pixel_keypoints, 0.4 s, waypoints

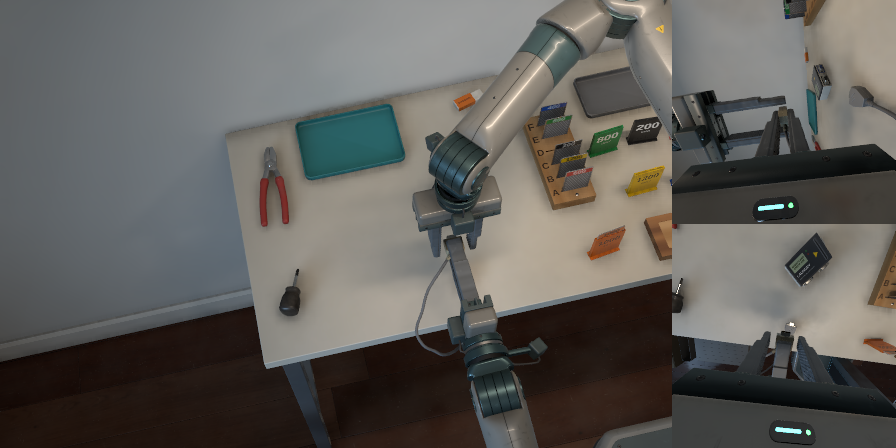R 197 34 1476, 8 46 88, 98 -22 2, 50. L 199 43 1475, -19 -85 49, 9 48 87, 14. Camera 1473, -8 -46 -88

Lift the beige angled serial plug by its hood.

R616465501593523501634510501 L636634500617541496617533504
